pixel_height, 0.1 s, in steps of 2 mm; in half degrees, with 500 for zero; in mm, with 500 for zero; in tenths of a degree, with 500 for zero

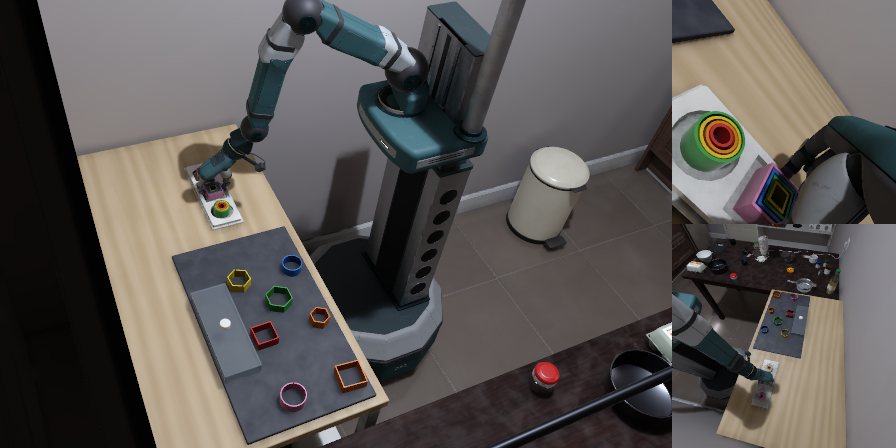R -179 1456 1436, -6 99 14, -91 0 -42, 31, tips 14 12 124, 15 74 125, 7 43 69. Base. Camera 2287, 9 73 67, 99 -12 0

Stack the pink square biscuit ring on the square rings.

R211188416500500500512t501497500i500516499m500500504 B500500500
